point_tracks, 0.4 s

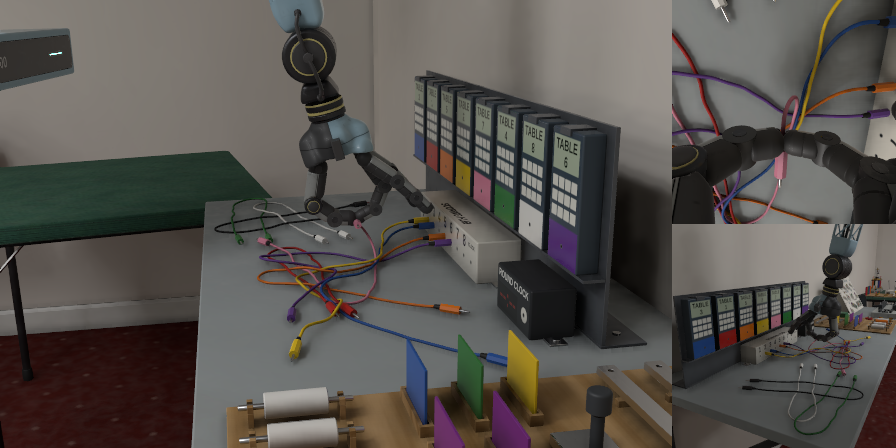R 34 -6 1284, 27 91 31, 96 -28 -1, 0, tips 0 -12 158, 30 102 172, 0 8 161, -30 111 168. Base. Camera 411, -3 -96 -27
0: (336.5, 150.2, 1.247)
1: (350.2, 221.3, 1.285)
2: (362.0, 217.9, 1.284)
3: (0.000, -0.012, 0.158)
4: (0.030, 0.102, 0.172)
5: (0.000, 0.008, 0.161)
6: (-0.030, 0.111, 0.168)
base: (0.000, 0.000, 0.000)

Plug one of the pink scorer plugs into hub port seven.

0: (352.6, 154.2, 1.216)
1: (361.7, 224.9, 1.264)
2: (371.5, 219.8, 1.274)
3: (0.000, 0.006, 0.146)
4: (0.030, 0.099, 0.174)
5: (0.000, -0.018, 0.141)
6: (-0.030, 0.105, 0.172)
